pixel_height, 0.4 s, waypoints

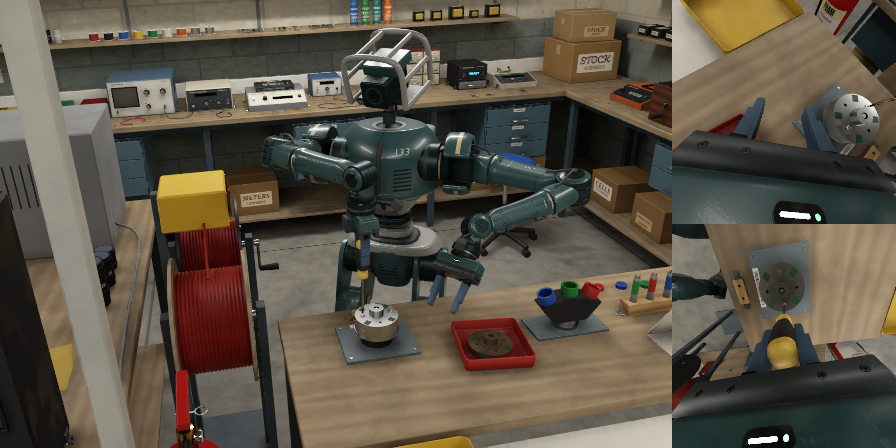R 41 710 1358, 0 100 0, 28 0 -96, 29. L 228 807 1291, -45 70 -55, -77 0 63, 52. Base. Camera 962, -1 42 91, 100 3 0

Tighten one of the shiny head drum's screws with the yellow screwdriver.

R361256252500391500471 L442303154 B500500500
